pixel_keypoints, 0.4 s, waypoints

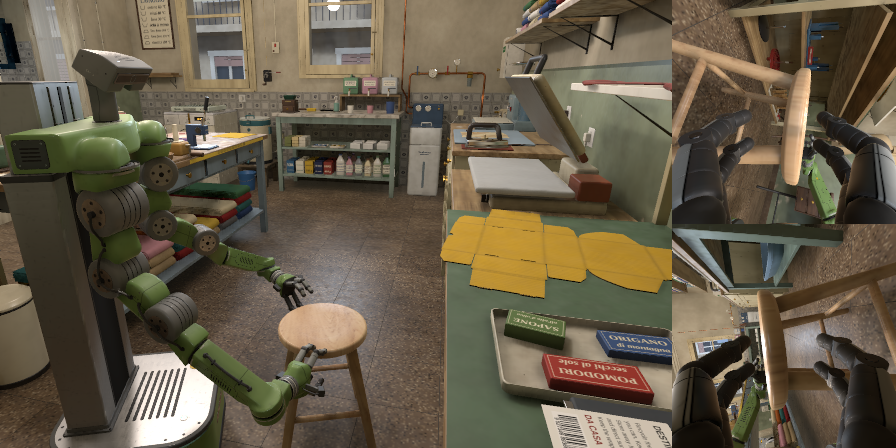R -57 408 1225, 42 -6 90, -10 99 11, 72, tips 18 -44 147, 18 44 147, -18 44 147, -18 -44 147. L -115 288 1571, 67 46 -58, 17 -86 -48, 72, tips 18 44 147, 18 -44 147, -18 -44 147, -18 44 147. Base. Camera 1218, 0 -94 -33

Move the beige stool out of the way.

R464721527485680525483717524t500510500i500491500m500491500r500509500 L454593485475608487473631483t500490500i500510500m500510500r500490500 B500500500
